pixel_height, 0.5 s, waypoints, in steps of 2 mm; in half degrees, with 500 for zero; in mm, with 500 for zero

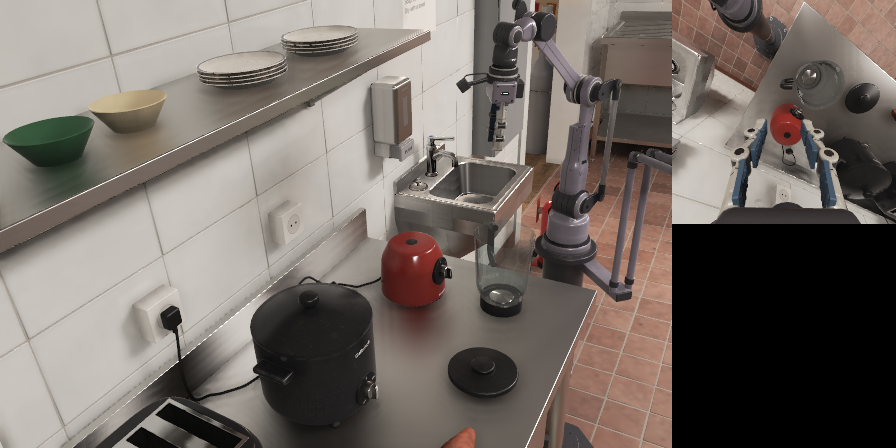R 330 510 1336, -7 100 3, -3 3 -100, 45. Camera 1820, -4 47 88, 100 9 0

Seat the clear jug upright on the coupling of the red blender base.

R508162627484561489500
